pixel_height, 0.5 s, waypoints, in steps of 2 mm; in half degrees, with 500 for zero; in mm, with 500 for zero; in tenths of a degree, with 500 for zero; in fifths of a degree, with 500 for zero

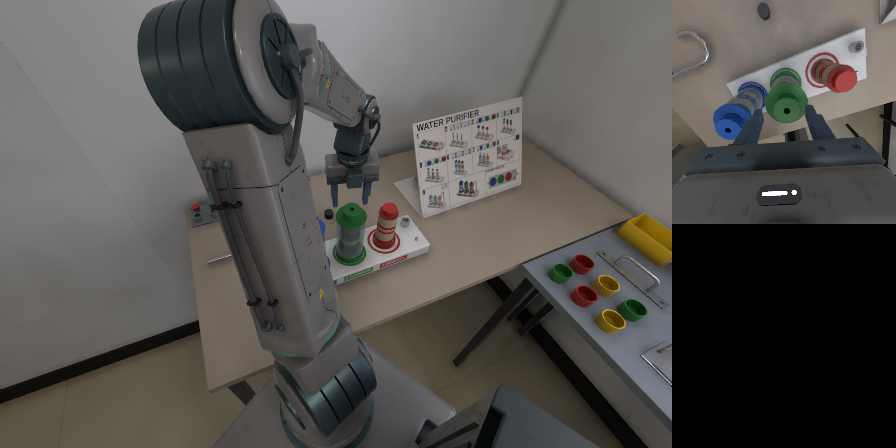R 33 517 525, 0 100 1, 99 0 12, 60. Base. Head -52 49. Camera 1610, 0 75 66, 100 0 0

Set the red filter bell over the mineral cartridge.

R327178548499436500500 B500500500 E500500
